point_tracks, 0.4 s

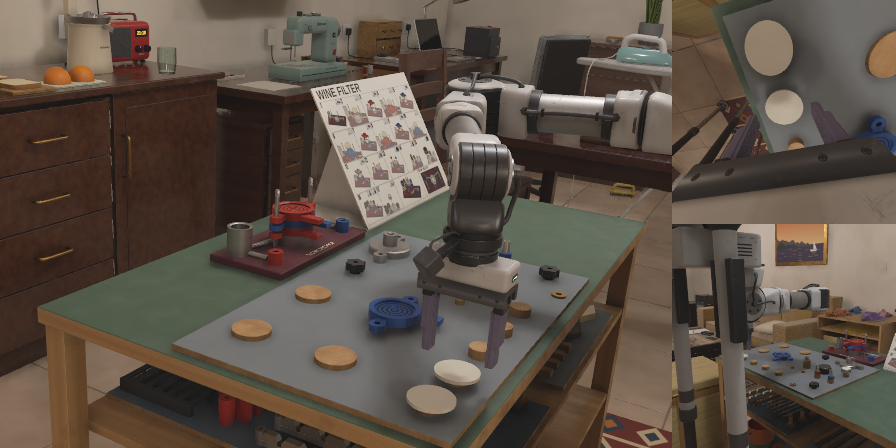R 153 152 986, -6 95 31, -86 -20 47, 72. Base. Camera 497, 6 -95 -31
0: (469.3, 255.3, 0.949)
1: (494.5, 357.0, 0.965)
2: (424.7, 336.4, 1.008)
base: (0.000, 0.000, 0.000)

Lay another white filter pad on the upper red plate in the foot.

0: (468.4, 260.2, 0.952)
1: (493.5, 361.6, 0.968)
2: (424.0, 340.9, 1.011)
